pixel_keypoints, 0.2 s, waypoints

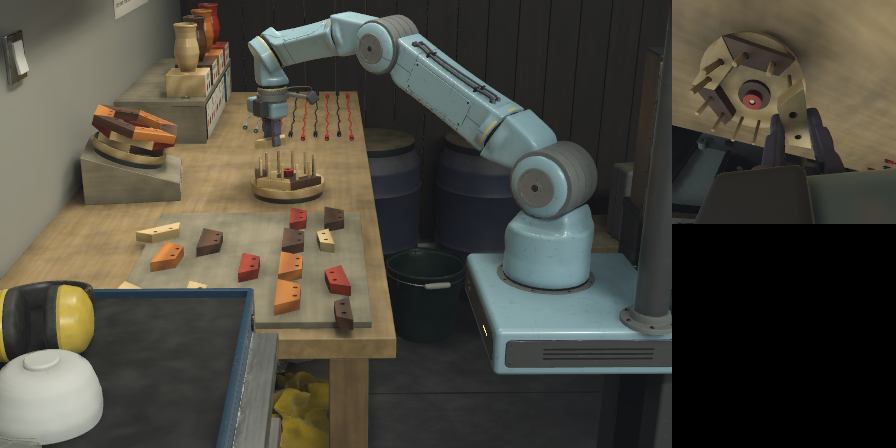R -134 -183 1954, 2 94 34, -60 -26 75, 23. Camera 603, 0 -94 -34

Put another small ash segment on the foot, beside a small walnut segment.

R436294500441376504435373496
